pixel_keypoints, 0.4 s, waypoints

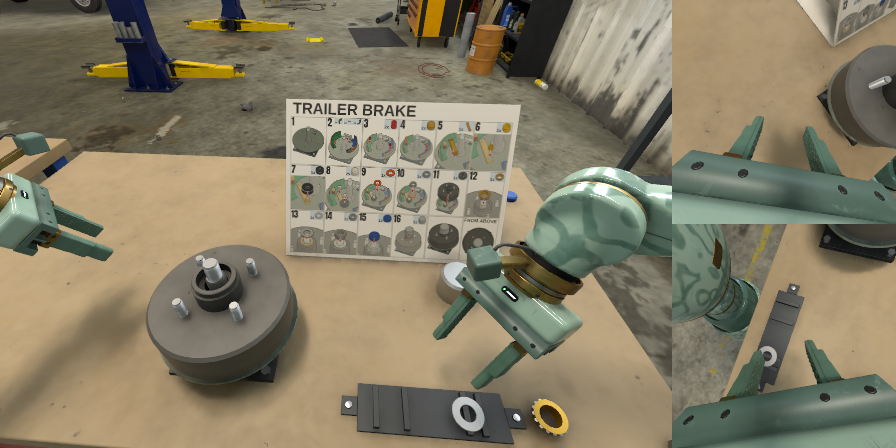R 156 159 387, -41 80 44, -46 -60 66, 57. L -370 25 483, 38 41 83, 64 52 -56, 56. Base. Head -12 42. Camera 1298, 0 -74 -67

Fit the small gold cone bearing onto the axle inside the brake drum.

R805645542772795512705719494 L163469499267544499256503499 B500500500 E500500
